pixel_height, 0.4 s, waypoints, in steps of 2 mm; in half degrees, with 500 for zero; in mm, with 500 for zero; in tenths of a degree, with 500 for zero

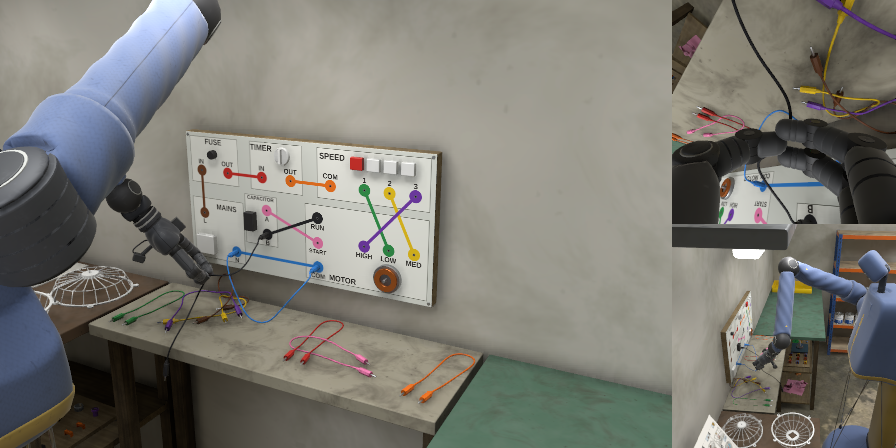R -304 580 1459, 61 78 11, -27 7 96, 0, tips 0 -9 159, 15 1 159, -15 5 161. Base. Camera 1526, 0 29 96, 100 1 0

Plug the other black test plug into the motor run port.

R220289463497476508500t500506496i500498498m500494497 B500500500
